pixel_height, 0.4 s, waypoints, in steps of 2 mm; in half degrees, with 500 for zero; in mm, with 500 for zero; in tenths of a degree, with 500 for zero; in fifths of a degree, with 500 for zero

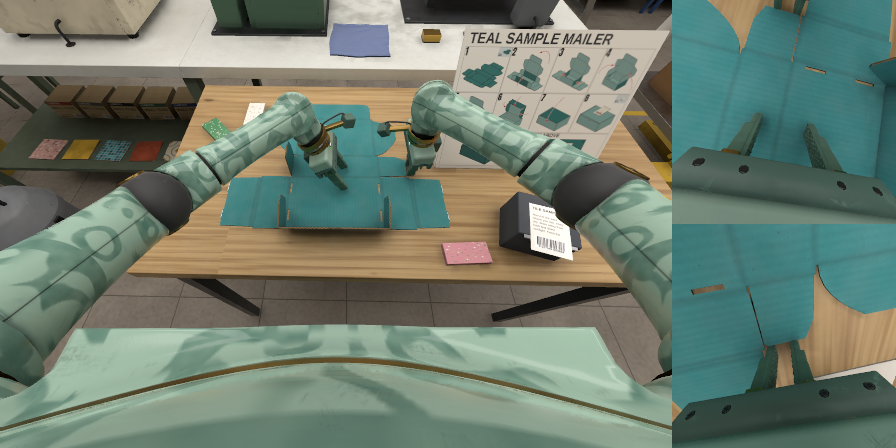R 198 523 451, 7 99 13, -6 -12 99, 19. L 17 520 422, 48 88 0, 0 0 -100, 59. Base. Head 0 62. Camera 1388, 0 88 47, 100 0 0

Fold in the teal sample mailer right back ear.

R408166434517507506501 L342177429499500500501 B500500500 E499500
